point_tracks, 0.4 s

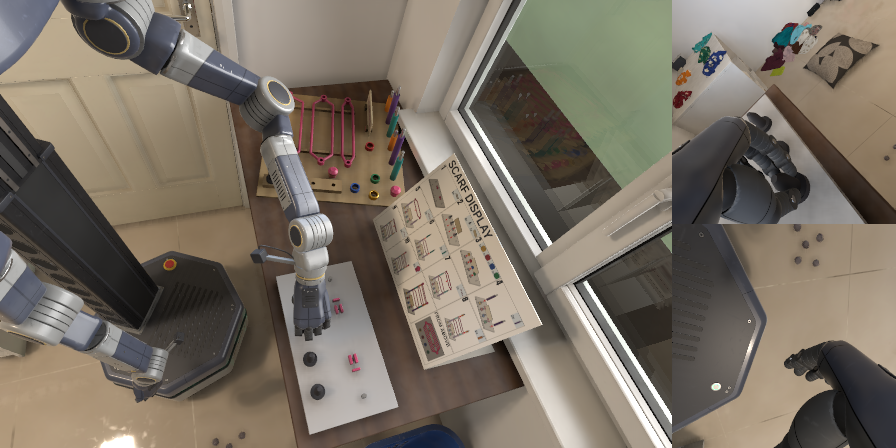R -564 418 1071, -83 0 56, 31 83 46, 96, tips 15 -12 123, 21 106 124, 4 106 125, -13 107 122, -28 104 102. L -77 222 854, -11 52 84, -9 -85 52, 10, tips 15 -35 124, 22 -60 125, 4 -59 126, -13 -53 122, -28 -56 110. Base. Camera 1656, 12 -51 -85
0: (159.0, 381.2, 1.004)
1: (123.2, 357.6, 1.045)
2: (146.0, 384.5, 1.098)
3: (0.015, -0.012, 0.123)
4: (0.021, 0.106, 0.124)
5: (0.004, 0.106, 0.125)
6: (-0.013, 0.107, 0.122)
7: (-0.028, 0.104, 0.102)
10: (303.1, 303.3, 0.752)
11: (300.5, 315.3, 0.861)
12: (301.2, 328.3, 0.846)
13: (0.015, -0.035, 0.124)
14: (0.022, -0.060, 0.125)
15: (0.004, -0.059, 0.126)
16: (-0.013, -0.053, 0.122)
17: (-0.028, -0.056, 0.110)
base: (0.000, 0.000, 0.000)

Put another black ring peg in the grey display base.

0: (158.9, 381.0, 1.004)
1: (123.1, 357.4, 1.045)
2: (145.9, 384.4, 1.097)
10: (303.3, 302.8, 0.755)
11: (301.1, 317.1, 0.861)
12: (301.6, 325.9, 0.851)
13: (0.015, -0.043, 0.122)
14: (0.021, -0.055, 0.124)
15: (0.004, -0.053, 0.124)
